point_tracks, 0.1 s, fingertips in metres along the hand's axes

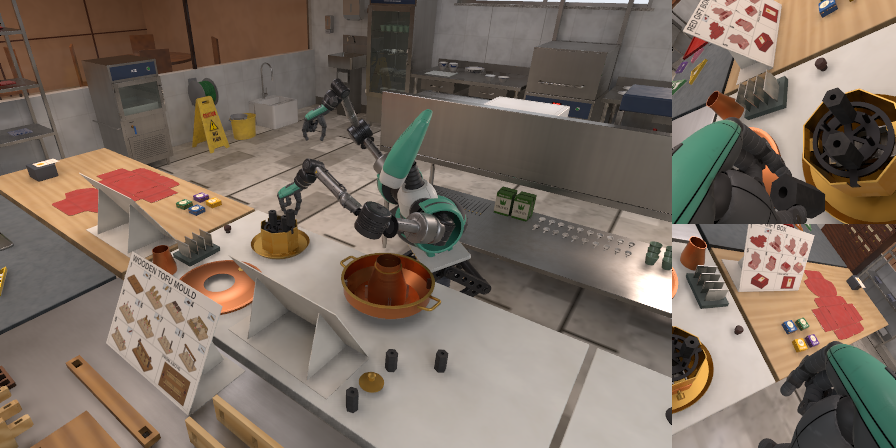R -89 -354 1811, 0 87 48, -100 -3 6, 28, tips 15 17 124, 15 77 125, 7 43 74, -10 40 66, -21 39 60. L -177 -49 1699, 1 88 48, 98 9 -19, 15, tips 15 -25 124, 15 -65 125, 6 -45 63, -10 -43 56, -22 -42 50. Base. Camera 981, 0 -88 -48
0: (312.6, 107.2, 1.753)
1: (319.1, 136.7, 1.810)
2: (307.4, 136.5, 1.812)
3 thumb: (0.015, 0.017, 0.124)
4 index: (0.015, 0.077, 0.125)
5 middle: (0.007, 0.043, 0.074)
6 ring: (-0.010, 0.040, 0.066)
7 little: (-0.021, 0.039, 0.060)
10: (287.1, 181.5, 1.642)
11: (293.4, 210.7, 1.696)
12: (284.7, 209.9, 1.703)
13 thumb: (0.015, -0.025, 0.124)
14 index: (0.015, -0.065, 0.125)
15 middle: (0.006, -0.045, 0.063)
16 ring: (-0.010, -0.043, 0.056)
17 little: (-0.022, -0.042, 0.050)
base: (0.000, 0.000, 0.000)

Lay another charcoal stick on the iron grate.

0: (312.7, 107.2, 1.753)
1: (319.3, 136.7, 1.810)
2: (307.4, 136.4, 1.812)
4 index: (0.015, 0.076, 0.125)
6 ring: (-0.010, 0.040, 0.065)
7 little: (-0.021, 0.039, 0.059)
10: (283.2, 172.5, 1.676)
11: (287.3, 201.4, 1.730)
12: (282.8, 200.6, 1.737)
13 thumb: (0.017, -0.039, 0.121)
14 index: (0.017, -0.052, 0.121)
17 little: (-0.021, -0.041, 0.051)
